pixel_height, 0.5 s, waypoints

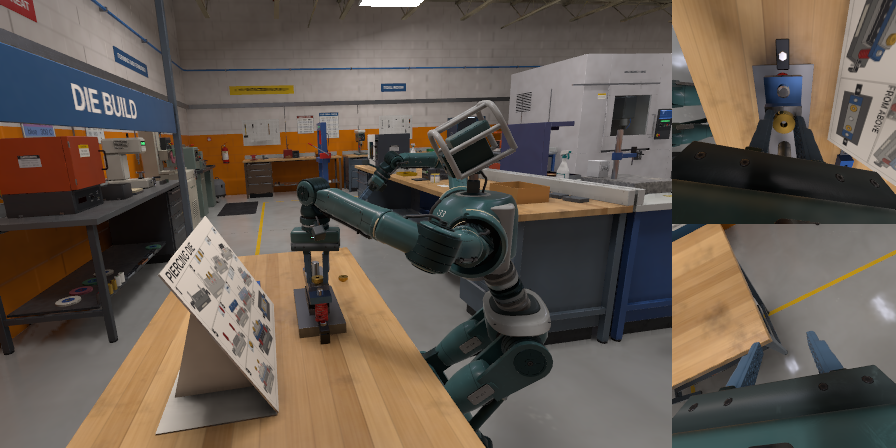R 96 260 1521, -63 77 6, 9 -1 100, 62. L -57 327 834, -1 100 0, -100 -1 8, 28. Base. Camera 445, -1 23 97, 100 4 0

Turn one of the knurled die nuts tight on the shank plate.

R361199186 L318276118500627500472 B500500500
